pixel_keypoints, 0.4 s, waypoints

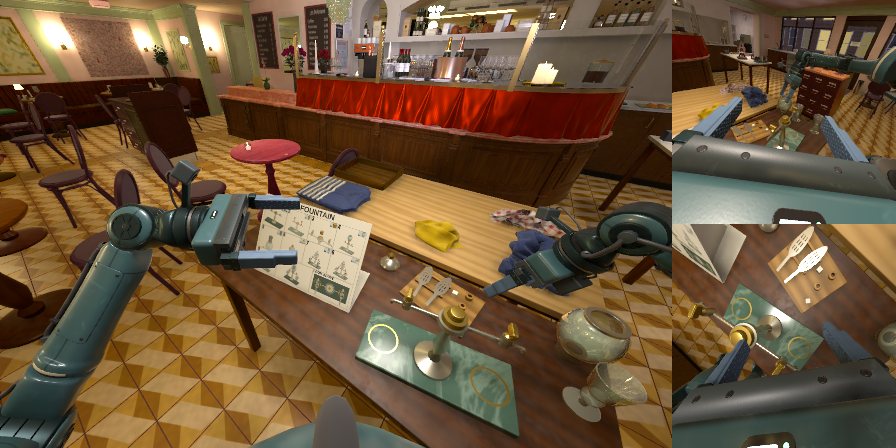R 360 126 472, -20 58 79, 94 -11 32, 102. L -70 5 356, 99 0 12, 9 67 -74, 110. Base. Head 0 36. Camera 1438, 0 -81 -59

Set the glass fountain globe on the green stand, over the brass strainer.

R767541612689583621744594534 L373503501 B500500500
